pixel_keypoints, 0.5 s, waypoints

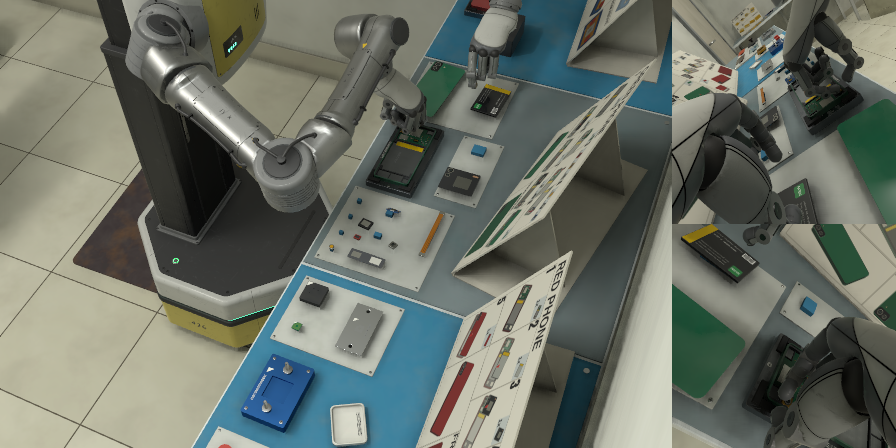R 131 -204 1785, -8 56 82, 88 42 -21, 1, tips 18 38 122, 19 64 124, 7 47 80, -11 43 71. L 295 -298 1798, -2 77 64, 42 -58 70, 28, tips 15 -20 122, 17 -82 124, 7 -47 81, -11 -43 72. Camera 1292, -7 -63 -78

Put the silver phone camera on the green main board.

R569294496t500500500i500500500m500500500r500500500 L648205500644277499637291501t501500500i500500500m500500500r500500500
